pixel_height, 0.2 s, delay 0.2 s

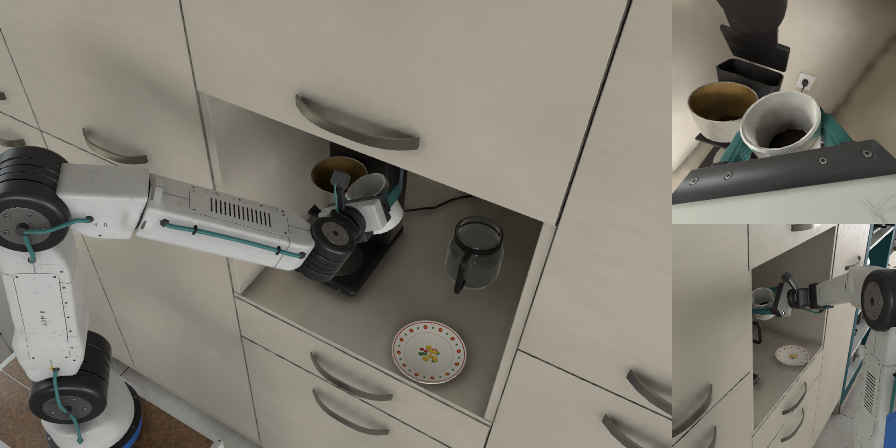R 67 856 916, 41 28 87, 85 -45 -25, 75. Camera 1172, 0 71 70, 100 1 0

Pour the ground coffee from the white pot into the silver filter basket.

R378163338484497459490
